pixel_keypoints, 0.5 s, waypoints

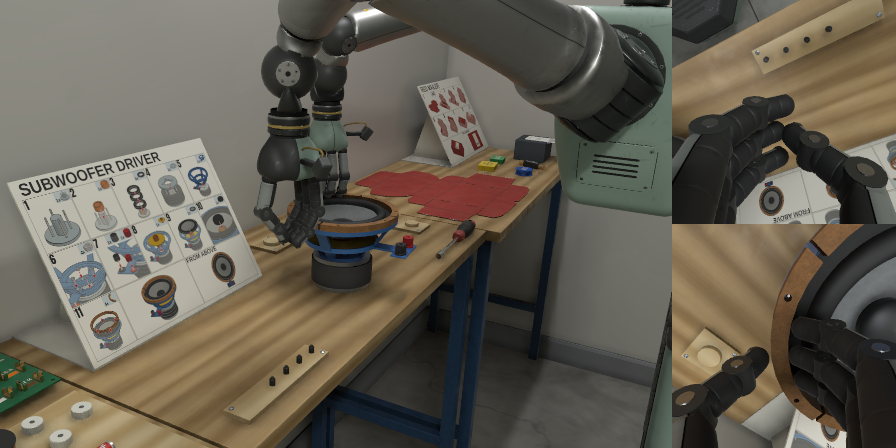R -21 -69 1344, -2 96 29, 35 27 -90, 14, tips 0 -21 145, 23 15 146, 0 11 146, -23 14 146. L -70 13 967, -3 95 31, -85 14 -51, 0, tips 0 8 144, 23 -2 145, 0 -7 148, -23 -2 145. Base. Camera 1380, 3 -95 -32

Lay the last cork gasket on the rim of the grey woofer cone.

R490362500484444508494453492t500495500i500514501m500520500r500515501 L452393500t500499500i500500500m500504499r500500500 B500500500
